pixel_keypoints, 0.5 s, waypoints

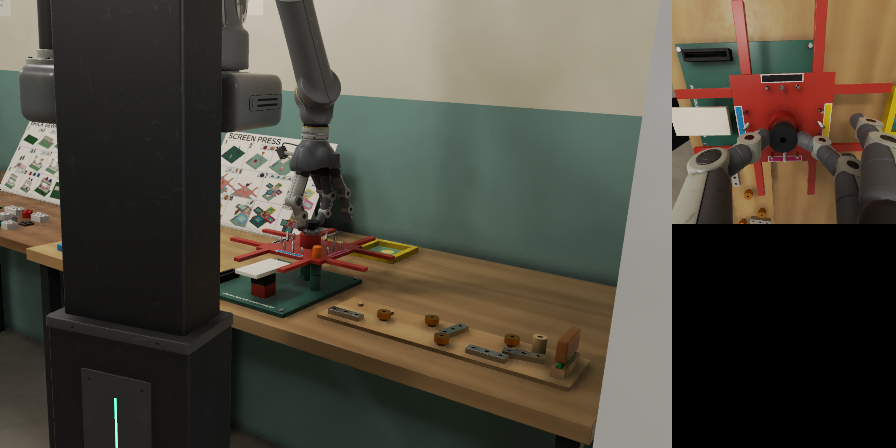R -54 -12 1471, -5 97 23, 62 -15 77, 32, tips 0 -30 176, 30 95 177, 0 26 177, -30 94 176. Base. Camera 1267, 5 -97 -22

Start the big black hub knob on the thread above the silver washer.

R477411499467490516483493483t500510497i500500500m500486496r500500500 B500500500
